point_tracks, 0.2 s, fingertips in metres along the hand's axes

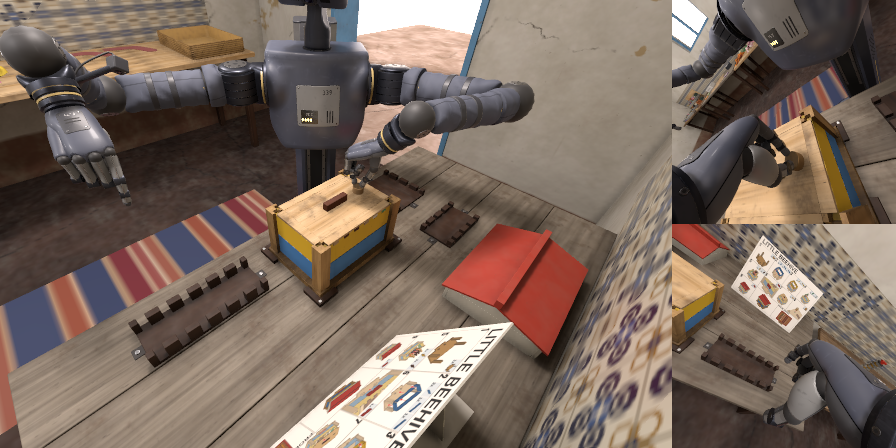R -393 -69 553, -4 74 68, 64 54 -55, 54, tips 15 0 125, 15 94 125, 6 43 74, -10 40 66, -22 39 60. L 60 -111 791, -12 78 62, 85 40 -33, 0, tips 14 -36 124, 16 -59 126, 6 -44 75, -10 -40 66, -22 -39 60. Base. Camera 635, 4 -74 -67
0: (83.4, 121.0, 0.472)
1: (112.6, 175.6, 0.573)
2: (123.1, 194.7, 0.533)
3 thumb: (0.015, 0.000, 0.125)
4 index: (0.015, 0.094, 0.125)
5 middle: (0.006, 0.043, 0.074)
6 ring: (-0.010, 0.040, 0.066)
7 little: (-0.022, 0.039, 0.060)
10: (366.8, 135.9, 0.717)
11: (361.5, 181.5, 0.788)
12: (354.7, 178.7, 0.794)
13 thumb: (0.014, -0.036, 0.124)
14 index: (0.016, -0.059, 0.126)
15 middle: (0.006, -0.044, 0.075)
16 ring: (-0.010, -0.040, 0.066)
17 little: (-0.022, -0.039, 0.060)
base: (0.000, 0.000, 0.000)

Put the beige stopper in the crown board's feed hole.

0: (83.1, 122.1, 0.471)
1: (112.4, 176.5, 0.573)
2: (122.9, 195.6, 0.533)
3 thumb: (0.015, -0.001, 0.125)
6 ring: (-0.010, 0.040, 0.065)
7 little: (-0.021, 0.039, 0.059)
10: (366.1, 142.0, 0.725)
11: (361.0, 186.4, 0.797)
12: (353.9, 183.5, 0.804)
13 thumb: (0.015, -0.035, 0.124)
15 middle: (0.006, -0.044, 0.074)
17 little: (-0.021, -0.038, 0.059)
